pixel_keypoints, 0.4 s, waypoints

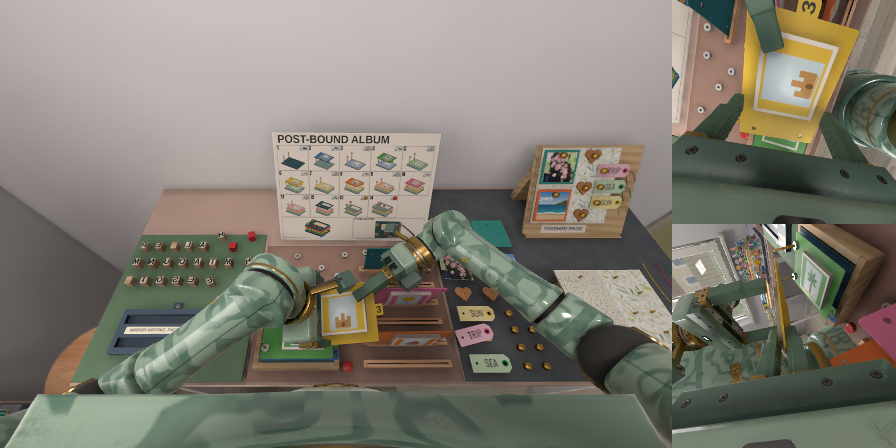R 49 139 542, -81 58 0, 29 41 86, 9. L -25 169 526, 30 41 86, 5 89 -44, 94. Base. Head 0 54. Camera 1473, 0 -58 -81

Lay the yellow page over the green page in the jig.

R573551500523603507525606493 L464619528490681523487590521 E501500
